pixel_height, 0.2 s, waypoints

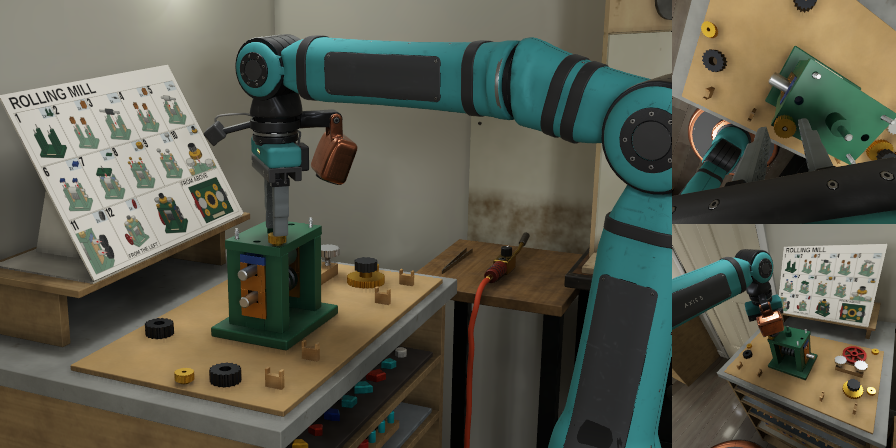R -86 388 1410, 0 100 0, -29 0 96, 34. Camera 576, 0 27 96, 100 0 0

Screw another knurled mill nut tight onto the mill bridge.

R267204220500475500503
